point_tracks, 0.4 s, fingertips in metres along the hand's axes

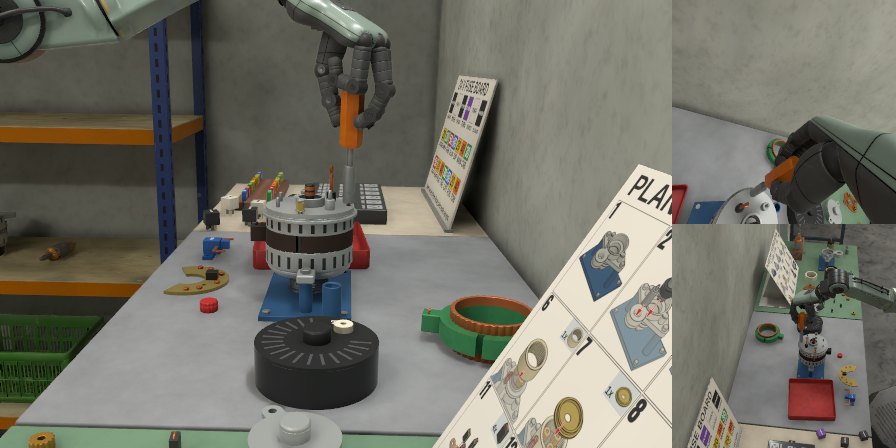R 21 -144 842, -2 97 24, 88 14 -46, 20, tips 20 37 148, 31 76 150, 8 75 149, -13 49 76. Base. Camera 323, 2 -97 -25
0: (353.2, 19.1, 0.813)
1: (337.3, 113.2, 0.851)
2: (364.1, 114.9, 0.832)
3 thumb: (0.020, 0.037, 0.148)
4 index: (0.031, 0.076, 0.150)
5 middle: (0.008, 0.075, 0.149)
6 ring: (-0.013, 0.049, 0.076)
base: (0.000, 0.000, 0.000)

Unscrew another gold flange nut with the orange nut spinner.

0: (353.0, 19.1, 0.812)
1: (341.5, 113.9, 0.841)
2: (360.1, 114.1, 0.843)
3 thumb: (0.022, 0.060, 0.140)
4 index: (0.029, 0.063, 0.146)
5 middle: (0.007, 0.064, 0.145)
6 ring: (-0.013, 0.049, 0.071)
